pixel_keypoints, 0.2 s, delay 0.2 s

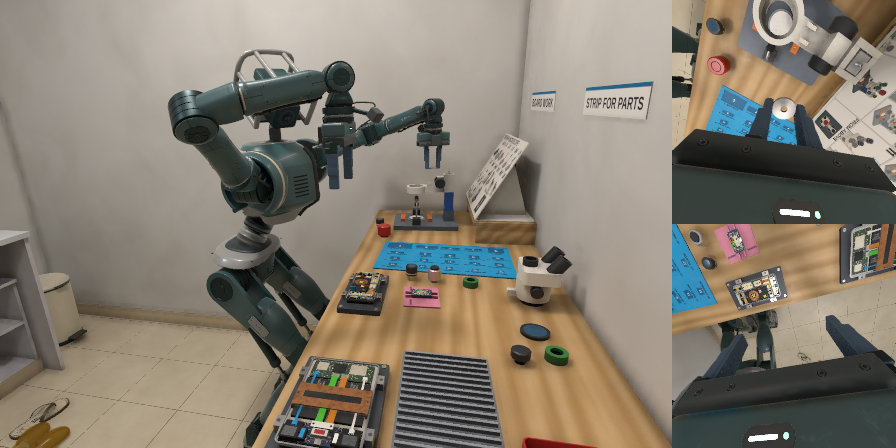R 13 -102 861, 5 96 29, -27 29 -92, 110. L 361 -219 1453, 5 96 28, 100 -7 5, 30. Base. Camera 484, -5 -96 -29

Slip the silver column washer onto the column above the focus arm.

R502347500 L607359543609407541604407545 B500500500
